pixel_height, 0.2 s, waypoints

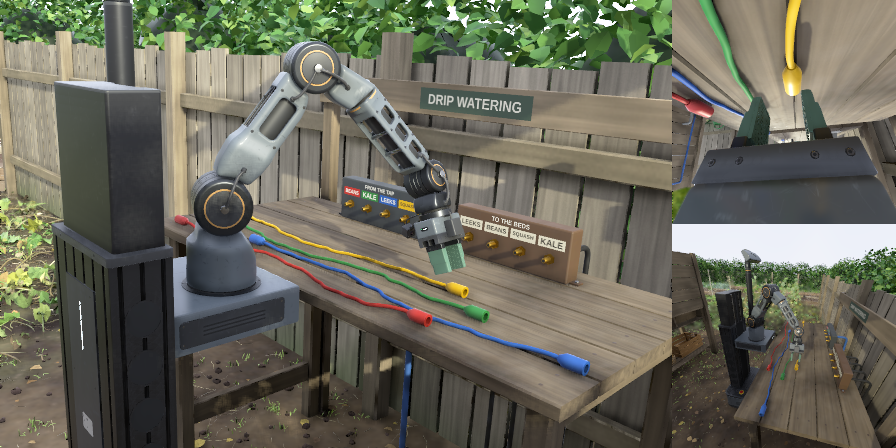R 255 419 1293, 29 91 -30, 70 1 71, 41. Base. Camera 484, 1 25 97, 100 -4 0

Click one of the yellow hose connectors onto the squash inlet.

R449266059500508500500 B500500500
